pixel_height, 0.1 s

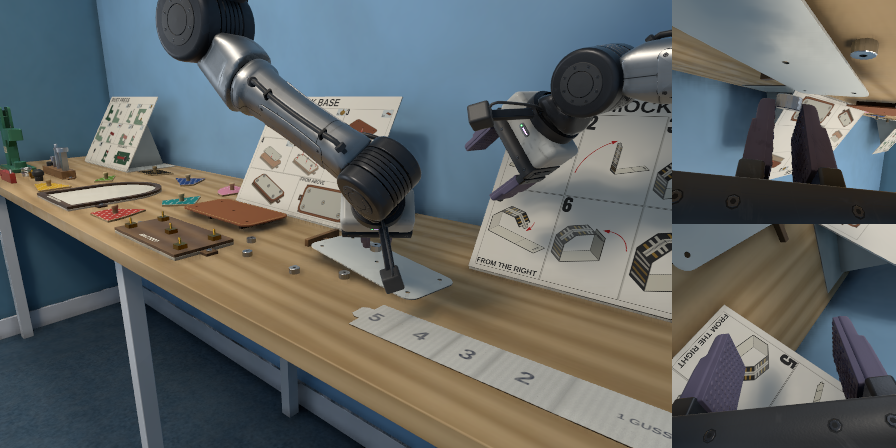R 216 101 636, -39 64 66, -33 -76 55, 70. L 58 204 660, 6 62 78, -100 0 7, 17. Base. Camera 275, 0 27 96, 100 1 0

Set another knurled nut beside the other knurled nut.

R491166174500500500500 L342232070501481501492
